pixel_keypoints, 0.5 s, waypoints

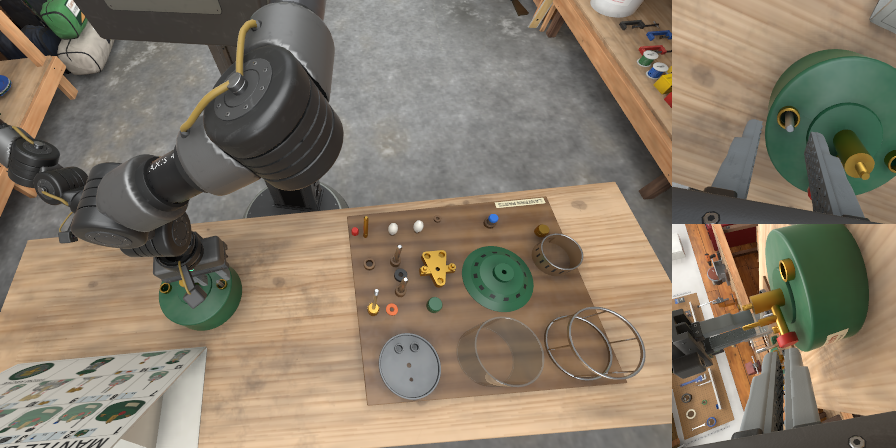R -414 33 700, 83 56 0, -20 29 94, 4. L -242 105 645, 6 45 89, -97 24 -5, 35. Base. Camera 735, -6 -45 -89

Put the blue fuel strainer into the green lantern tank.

R263475500307518495312523504 L421508475424552479451542480 B500500500
